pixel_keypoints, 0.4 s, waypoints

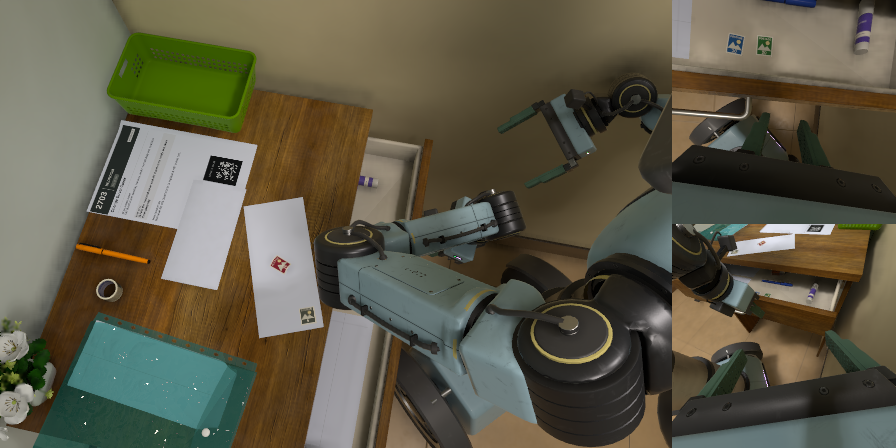R 347 -131 988, -76 43 49, -34 -90 26, 110. L 199 34 1044, -34 23 91, 31 -89 34, 39. Camera 1059, -1 -34 -94

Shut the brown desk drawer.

R742347500 L602504535568500525562540526
